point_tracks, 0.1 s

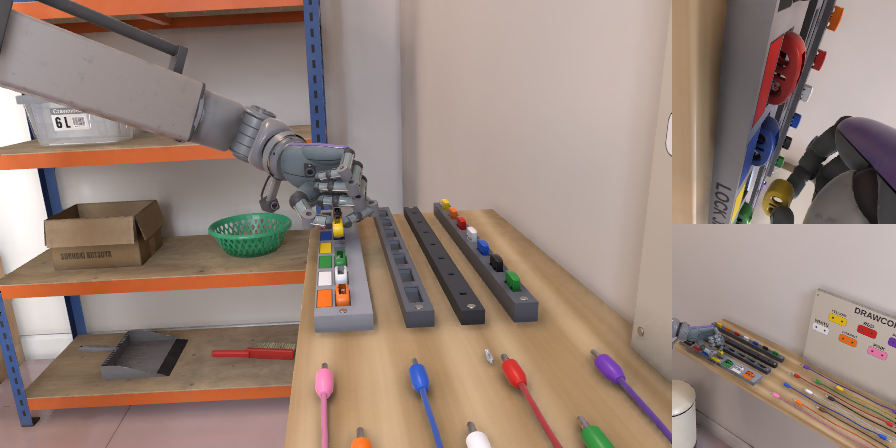R 2 3 599, 3 62 -79, 100 -5 0, 0, tips 18 37 103, 19 60 105, 7 33 76, -8 30 69, -17 31 61. Base. Camera 212, -5 -96 -28
0: (333.2, 169.1, 0.693)
1: (327.6, 225.8, 0.599)
2: (345.1, 224.9, 0.599)
3: (0.018, 0.037, 0.103)
4: (0.019, 0.060, 0.105)
5: (0.007, 0.033, 0.076)
6: (-0.008, 0.030, 0.069)
7: (-0.017, 0.031, 0.061)
base: (0.000, 0.000, 0.000)

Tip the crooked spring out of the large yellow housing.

0: (333.1, 172.7, 0.695)
1: (327.3, 229.8, 0.600)
2: (345.1, 229.0, 0.600)
3: (0.018, 0.038, 0.102)
4: (0.019, 0.056, 0.103)
5: (0.007, 0.034, 0.078)
7: (-0.016, 0.032, 0.064)
